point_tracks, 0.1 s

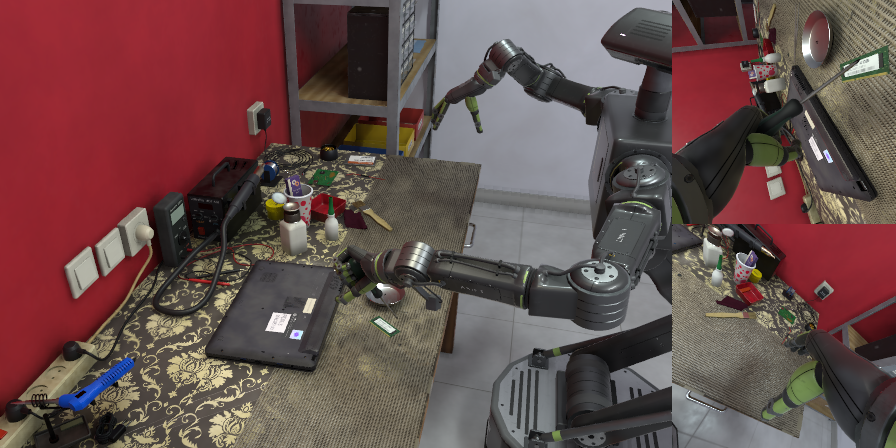R 327 -261 1694, 3 86 52, -96 -13 26, 96, tips 15 -12 123, 21 106 124, 4 106 125, -13 107 122, -28 104 102. L -5 134 1253, -79 53 30, -1 48 -88, 0, tips 34 -44 120, 21 -42 65, 6 -40 65, -9 -37 61, -22 -36 56. Camera 880, -2 -86 -52
0: (459.9, 83.0, 1.632)
1: (478.4, 128.1, 1.679)
2: (434.9, 124.4, 1.709)
3: (0.015, -0.012, 0.123)
4: (0.021, 0.106, 0.124)
5: (0.004, 0.106, 0.125)
6: (-0.013, 0.107, 0.122)
7: (-0.028, 0.104, 0.102)
10: (381.8, 259.2, 1.217)
11: (332.5, 293.0, 1.244)
12: (332.6, 287.3, 1.262)
13: (0.034, -0.044, 0.120)
14: (0.021, -0.042, 0.065)
15: (0.006, -0.040, 0.065)
16: (-0.009, -0.037, 0.061)
17: (-0.022, -0.036, 0.056)

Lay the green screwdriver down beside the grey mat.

0: (459.8, 83.0, 1.632)
1: (478.3, 128.1, 1.679)
2: (434.9, 124.4, 1.709)
10: (374.0, 273.6, 1.194)
11: (330.1, 312.7, 1.230)
12: (330.4, 306.5, 1.247)
14: (0.021, -0.044, 0.060)
15: (0.006, -0.042, 0.062)
16: (-0.009, -0.039, 0.055)
17: (-0.021, -0.038, 0.052)
